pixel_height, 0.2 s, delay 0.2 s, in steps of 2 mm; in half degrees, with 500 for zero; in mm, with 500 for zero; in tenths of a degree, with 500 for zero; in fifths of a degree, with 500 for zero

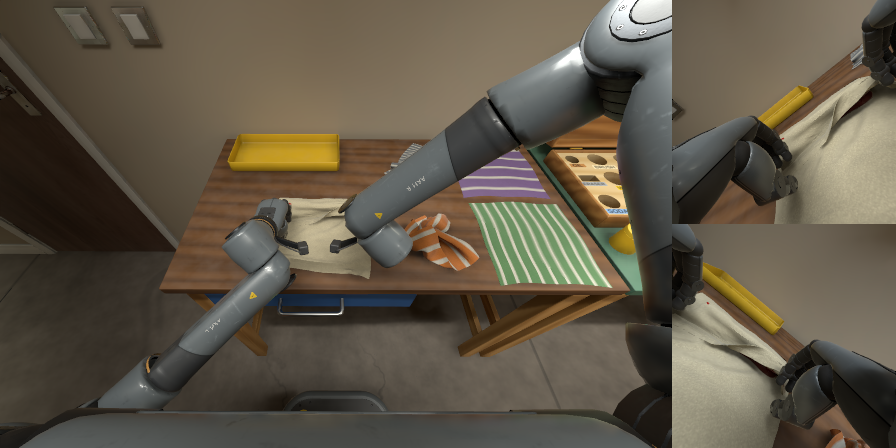R 68 523 409, 0 95 31, -1 -31 95, 20, tips 17 29 123, 25 65 125, 6 65 124, -14 65 121. L -133 525 405, 0 95 31, 1 31 -95, 20, tips 17 -29 123, 25 -65 125, 6 -66 124, -14 -66 121. Base. Head 0 52. Camera 1415, 0 79 62, 100 0 0

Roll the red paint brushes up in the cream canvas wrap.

R362229446487500500501t500500500i500500500m500500500r500500500 L283229446485500500501t500500500i500500500m500500501r500500500 B500500500 E501500
